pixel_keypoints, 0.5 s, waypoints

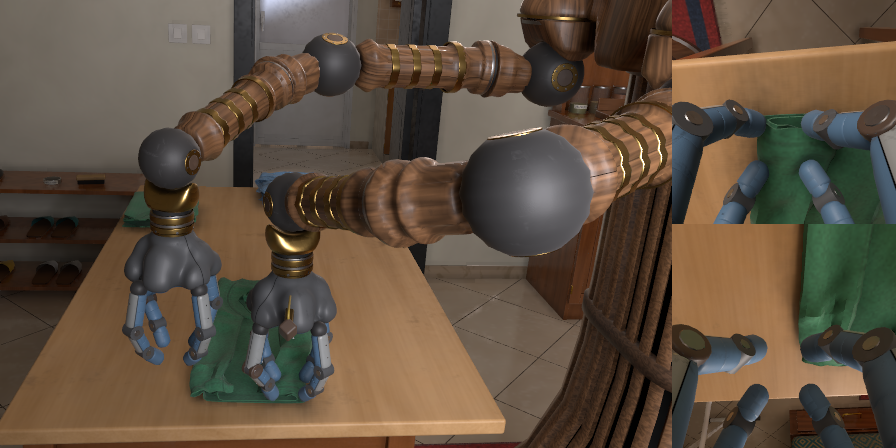R -236 178 1000, -5 94 33, 75 25 -62, 47, tips 0 -33 179, 33 0 179, 0 33 179, -33 0 179. L -70 236 1021, -4 94 33, -69 21 -69, 48, tips 0 34 179, 34 0 179, 0 -33 179, -33 0 179. Base. Camera 584, 5 -94 -33

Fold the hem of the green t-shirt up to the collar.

R338567500327665501355691499t500499500i500500500m500500500r500500500 L454627501436746501469722501t500500500i500500500m500500500r499500500
